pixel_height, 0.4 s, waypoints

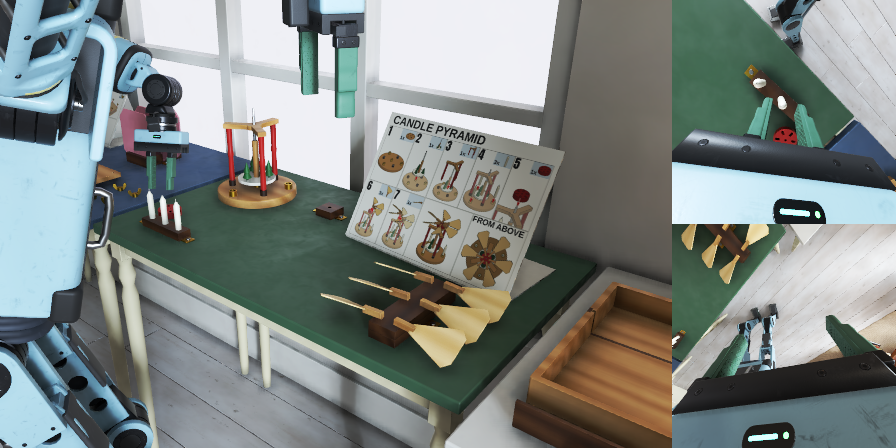R -11 156 712, 0 100 0, 34 0 -94, 110. L -396 496 1328, -5 96 -28, -98 0 17, 32. Base. Camera 613, 0 41 91, 100 0 0

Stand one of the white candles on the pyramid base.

R325094456 L160185113500500500500
